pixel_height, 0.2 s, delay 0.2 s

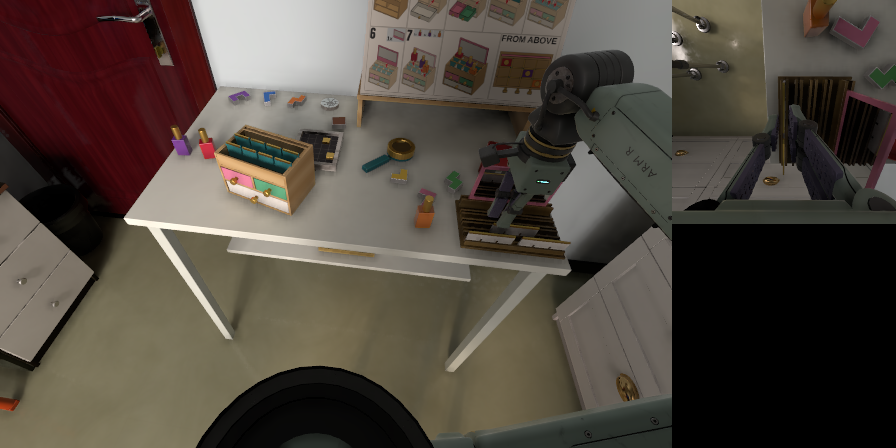R 303 445 389, 0 100 0, 14 0 99, 12. Base. Camera 542, 0 77 64, 100 0 0

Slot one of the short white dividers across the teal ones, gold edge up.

R499221078500500500500 B500500500
